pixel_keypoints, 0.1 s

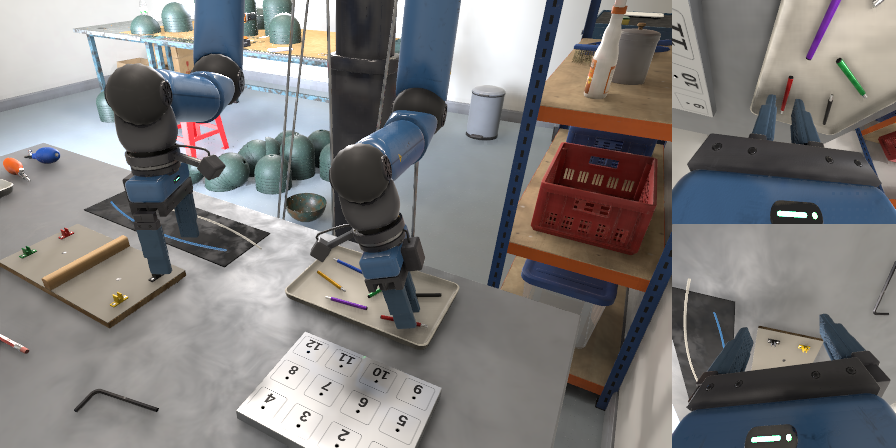R -239 33 692, 5 88 46, -11 47 -88, 94. L 103 128 673, 32 86 39, 30 -48 82, 24. Camera 480, 0 -86 -51

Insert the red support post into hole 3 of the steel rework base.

R322419500 L546531504
